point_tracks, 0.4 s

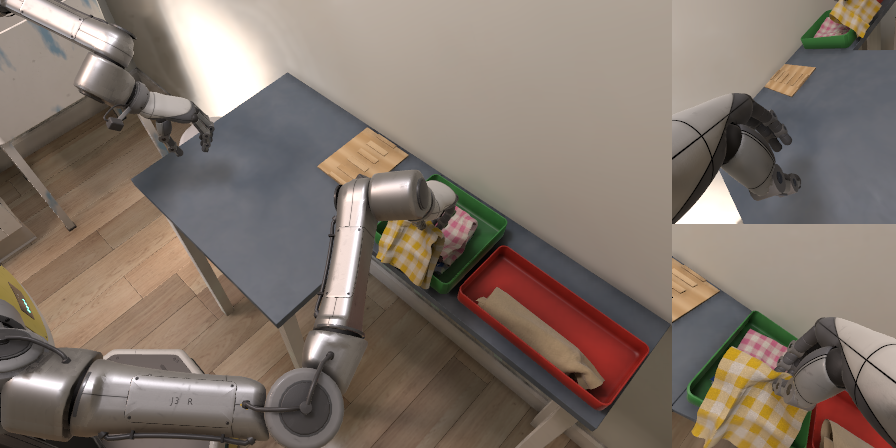R 172 0 1015, 3 57 82, 72 -58 37, 0, tips 18 47 132, 24 62 135, 7 63 134, -11 58 131. L -321 -169 1147, 9 61 79, -95 30 -12, 40, tips 14 -23 135, 25 -79 135, 6 -79 135, -11 -80 131. Base. Camera 968, -7 -56 -83
0: (430.5, 184.2, 0.916)
1: (419.7, 225.7, 1.011)
2: (426.4, 219.8, 1.018)
3: (0.018, 0.047, 0.132)
4: (0.024, 0.062, 0.135)
5: (0.007, 0.063, 0.134)
6: (-0.011, 0.058, 0.131)
10: (171.5, 103.7, 1.053)
11: (176.8, 150.4, 1.144)
12: (203.2, 142.9, 1.151)
13: (0.014, -0.023, 0.135)
14: (0.025, -0.079, 0.135)
15: (0.006, -0.079, 0.135)
16: (-0.011, -0.080, 0.131)
base: (0.000, 0.000, 0.000)

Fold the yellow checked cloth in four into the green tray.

0: (442.9, 178.8, 0.945)
1: (430.7, 220.3, 1.039)
2: (437.2, 214.7, 1.046)
3: (0.019, 0.063, 0.125)
4: (0.022, 0.049, 0.130)
5: (0.006, 0.058, 0.132)
10: (171.4, 103.7, 1.053)
11: (176.9, 150.5, 1.144)
12: (203.1, 143.0, 1.150)
14: (0.025, -0.078, 0.135)
